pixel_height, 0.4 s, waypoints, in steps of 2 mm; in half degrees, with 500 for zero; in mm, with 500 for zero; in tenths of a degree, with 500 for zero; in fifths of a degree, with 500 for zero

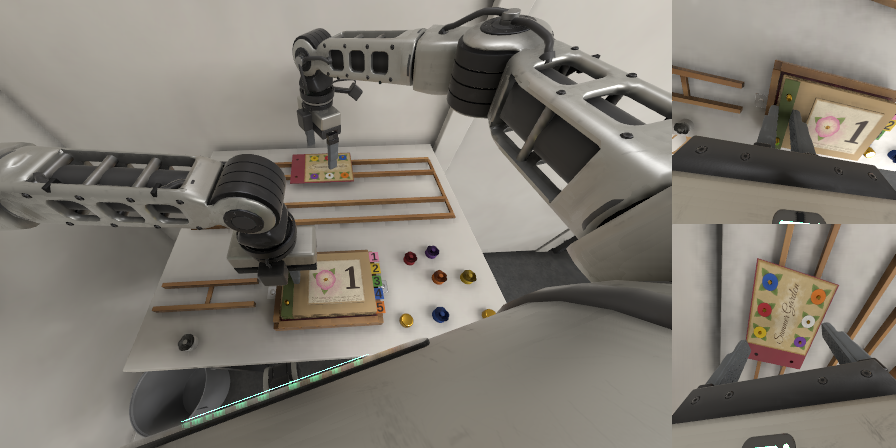R -38 362 479, 0 100 0, 53 0 -85, 100. L -83 372 149, 0 100 0, 100 0 6, 17. Base. Head -17 55. Camera 1209, 0 82 57, 100 0 0

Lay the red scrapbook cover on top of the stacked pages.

R321163404500500500500 L287275418500500500492
